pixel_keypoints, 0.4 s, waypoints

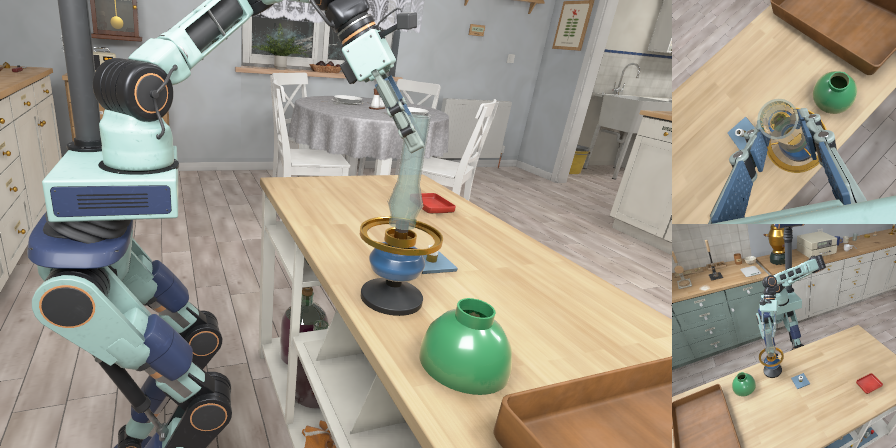R 133 -153 794, 50 84 22, -21 36 -91, 40. Base. Camera 475, 9 -92 -38

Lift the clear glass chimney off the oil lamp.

R573238478606332475606338484 B500500500
